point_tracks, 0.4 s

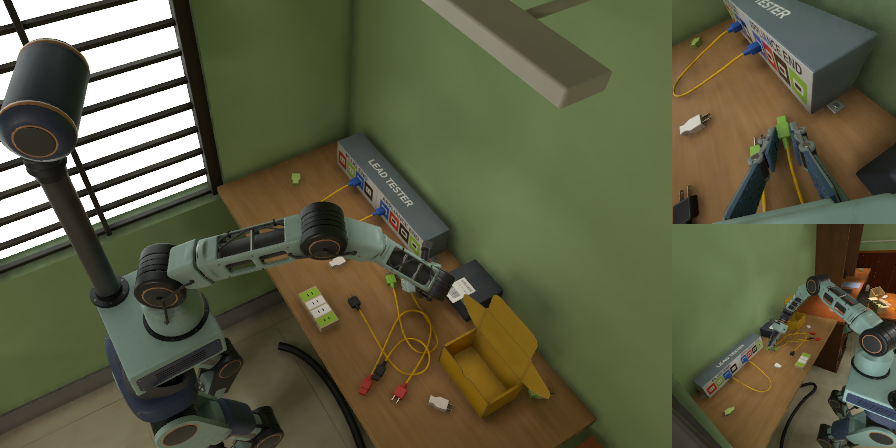R 195 130 1664, -14 -3 99, 98 -14 14, 21. Base. Camera 1378, 1 -64 -76
0: (417.1, 274.7, 1.546)
1: (398.1, 270.9, 1.662)
2: (412.2, 268.7, 1.667)
base: (0.000, 0.000, 0.000)

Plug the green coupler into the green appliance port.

0: (413.1, 266.0, 1.535)
1: (401.3, 264.4, 1.654)
2: (408.5, 263.9, 1.655)
